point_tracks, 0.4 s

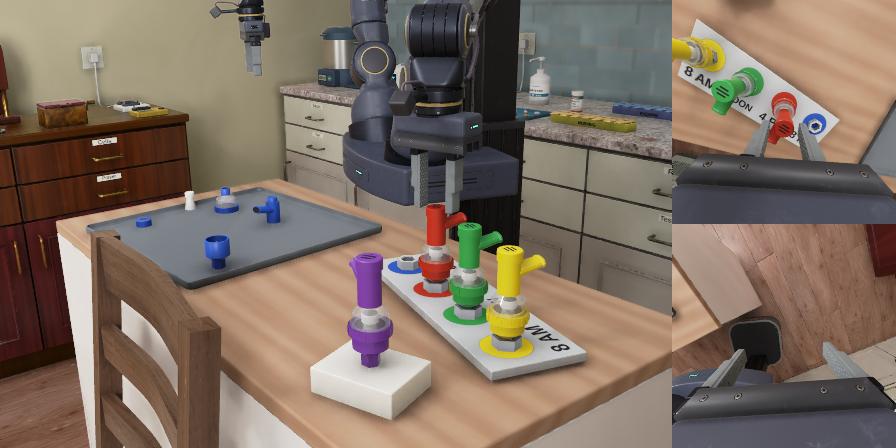R -211 -398 1889, 3 95 30, -25 -29 93, 110. L 137 -32 1000, 3 95 30, -74 -18 65, 40. Base. Camera 421, -3 -95 -30
0: (249.9, 19.6, 1.853)
1: (256.7, 70.4, 1.829)
2: (249.4, 65.8, 1.949)
10: (436.4, 111.4, 0.964)
11: (417.6, 196.2, 1.019)
12: (454.3, 203.2, 0.980)
base: (0.000, 0.000, 0.000)

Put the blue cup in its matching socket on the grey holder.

0: (249.9, 19.7, 1.853)
1: (256.7, 70.5, 1.829)
2: (249.4, 65.9, 1.950)
10: (394.3, 82.4, 0.976)
11: (374.0, 167.1, 1.036)
12: (416.9, 174.4, 0.988)
